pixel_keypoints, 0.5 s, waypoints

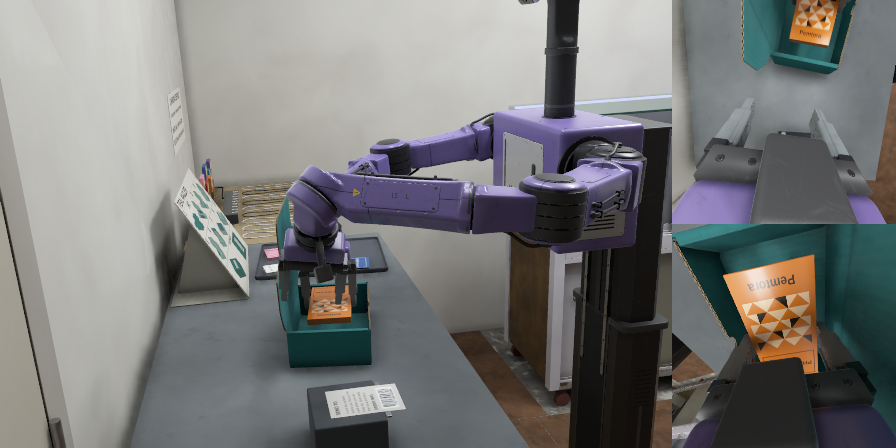R -12 160 1359, 7 95 29, -100 6 5, 86. L -41 116 1100, -7 76 65, 100 6 3, 80. Base. Camera 624, -6 -96 -28

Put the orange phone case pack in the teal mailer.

R491579516517655516473658515 L478523500
